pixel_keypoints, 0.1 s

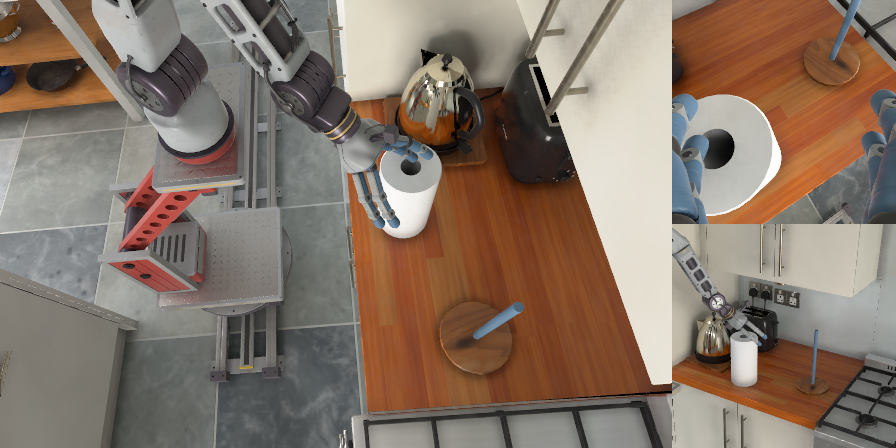R 119 -66 742, 67 56 48, -45 83 -34, 126, tips 19 -74 146, 18 74 147, -18 74 147, -18 -74 147. Camera 924, -7 -41 -91

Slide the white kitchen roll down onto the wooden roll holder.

R520362500579379501549477500t500500500i500499500m500499500r500501500
